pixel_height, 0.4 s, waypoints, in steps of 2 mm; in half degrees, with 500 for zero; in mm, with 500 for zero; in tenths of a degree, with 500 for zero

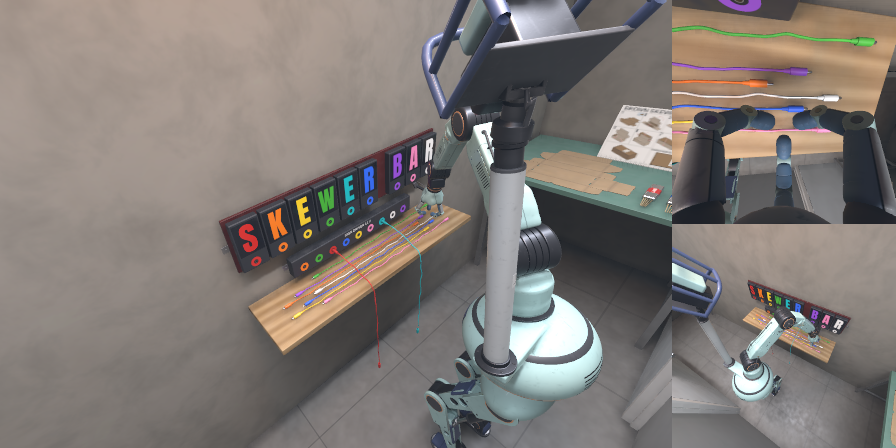R 334 793 1189, -4 96 26, 98 -2 21, 23, tips 0 -20 132, 17 9 132, -17 10 132. Base. Camera 1661, -6 56 83, 99 10 0

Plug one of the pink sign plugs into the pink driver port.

R446211424469517498501t500500500i500500500m499500500
